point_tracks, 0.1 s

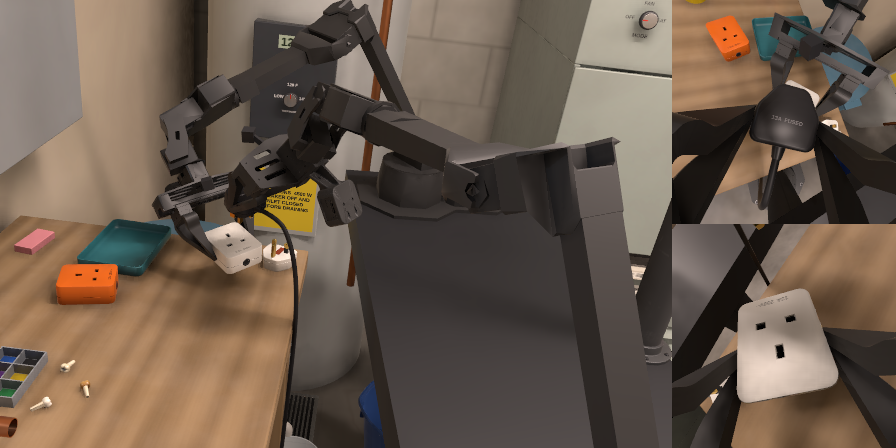R -155 33 951, 44 89 -12, -78 31 -55, 59. L -117 -30 867, -57 53 63, 54 -34 77, 49. Camera 527, 10 -89 -45
0: (195.4, 173.6, 0.966)
1: (252.0, 237.0, 0.973)
2: (205.2, 254.6, 0.929)
10: (294.4, 146.4, 0.791)
11: (263.4, 192.7, 0.893)
12: (229.9, 208.8, 0.840)

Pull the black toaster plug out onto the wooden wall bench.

0: (200.4, 162.6, 0.973)
1: (249.1, 230.9, 0.974)
2: (202.5, 243.3, 0.937)
10: (305.0, 156.1, 0.799)
11: (262.5, 201.2, 0.892)
12: (238.4, 216.4, 0.844)
